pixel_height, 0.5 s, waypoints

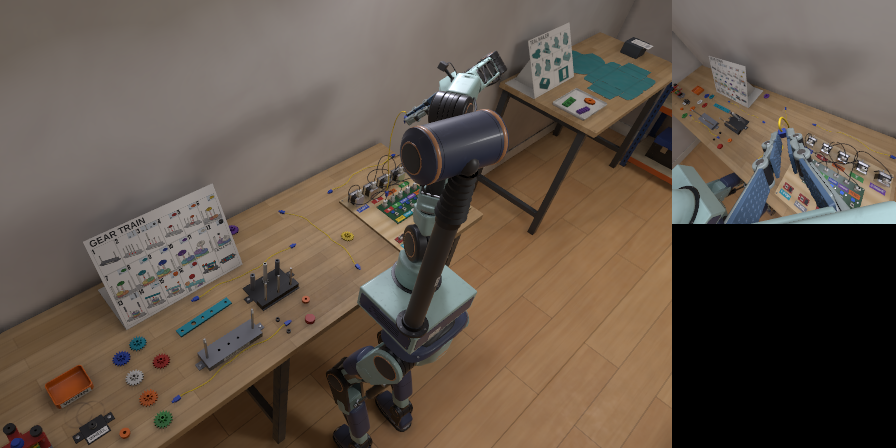R 324 897 1394, -70 72 5, 7 0 100, 11. Base. Camera 1384, 7 71 70, 100 -9 0

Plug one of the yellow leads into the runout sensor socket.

R419159310500510501489 B500500500
